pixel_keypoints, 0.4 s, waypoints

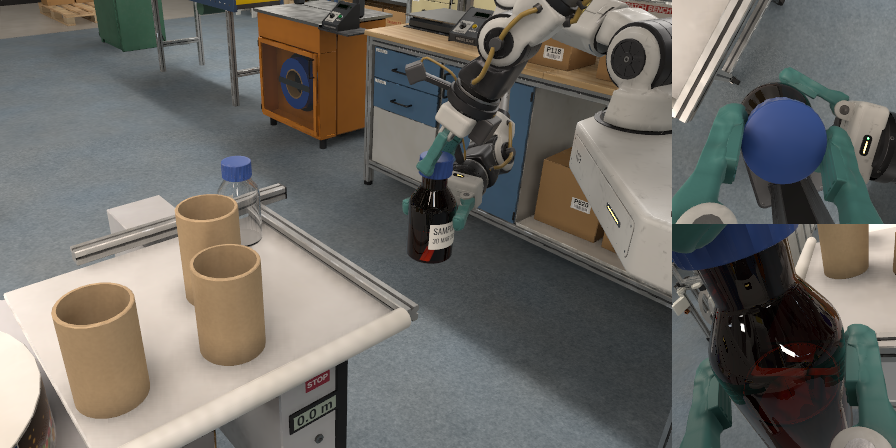R 146 -17 929, -59 50 -64, -80 -28 52, 69. L 143 -93 881, -35 68 64, 58 -37 72, 44. Camera 1516, 0 -88 -47

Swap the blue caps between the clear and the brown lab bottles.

R632428500619491504574471496 L641306506608400501590417509
